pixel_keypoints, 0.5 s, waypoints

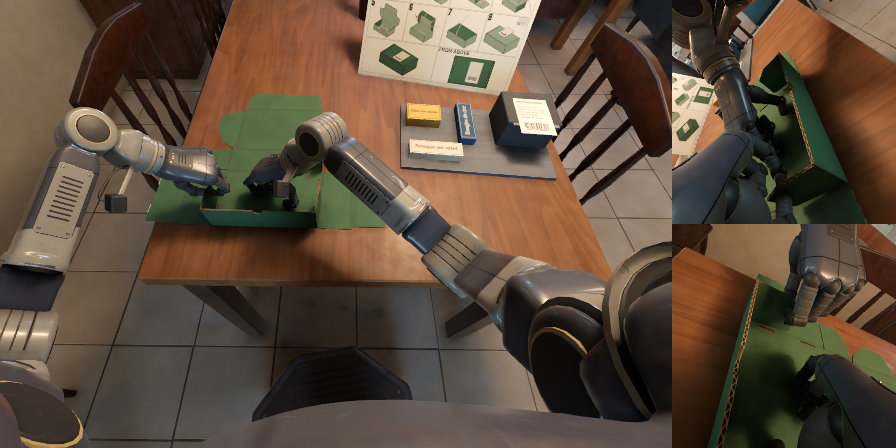R -139 -51 698, -2 57 82, -93 -32 19, 31, tips 16 16 107, 16 79 108, 6 44 74, -10 40 66, -21 39 60. L -261 -65 661, 1 34 94, -99 14 -4, 0, tips 16 -36 105, 21 -50 106, 6 -46 62, -10 -43 56, -22 -41 51. Base. Head -9 60. Camera 1340, 0 -50 -87

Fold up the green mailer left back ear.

R430415523451478518429467520t497498501i498506503m500500499r500500500l500500500 L345374497362426497381422499t499518503i496478501m500501506r500502504l500501503 B500500500
